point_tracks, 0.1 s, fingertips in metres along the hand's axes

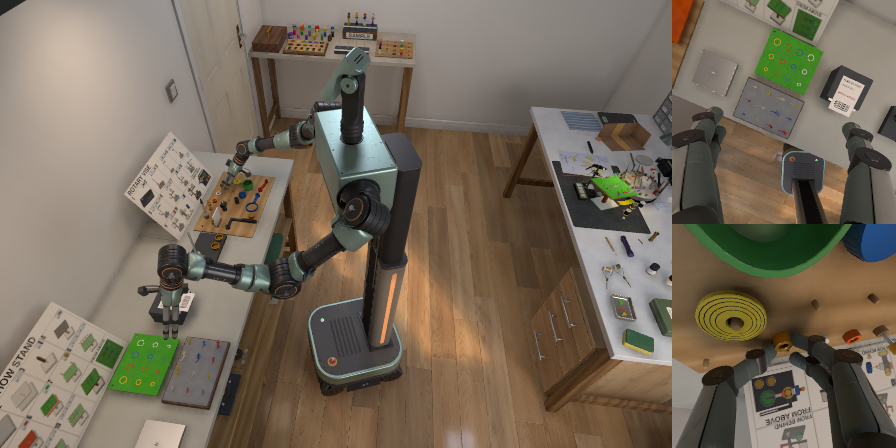R -541 -196 1977, -56 65 52, -5 59 -80, 14, tips 0 -17 146, 12 16 148, -12 13 147. L -483 258 1185, -29 68 67, -24 -73 64, 126, tips 0 75 145, 12 -74 147, -12 -74 147. Base. Camera 1384, 0 -66 -75
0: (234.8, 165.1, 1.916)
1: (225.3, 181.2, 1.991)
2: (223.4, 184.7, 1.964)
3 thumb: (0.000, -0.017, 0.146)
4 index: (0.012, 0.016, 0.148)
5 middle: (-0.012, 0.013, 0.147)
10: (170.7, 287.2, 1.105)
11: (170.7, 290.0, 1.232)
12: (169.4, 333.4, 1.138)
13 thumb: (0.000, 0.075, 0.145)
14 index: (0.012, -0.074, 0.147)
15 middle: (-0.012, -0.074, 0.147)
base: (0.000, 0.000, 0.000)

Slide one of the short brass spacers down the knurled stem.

0: (234.9, 165.4, 1.916)
1: (225.0, 182.2, 1.986)
2: (223.8, 184.3, 1.970)
3 thumb: (0.000, -0.009, 0.142)
4 index: (0.012, 0.007, 0.144)
5 middle: (-0.012, 0.007, 0.144)
10: (170.6, 287.3, 1.104)
11: (170.7, 290.1, 1.232)
12: (169.4, 333.5, 1.138)
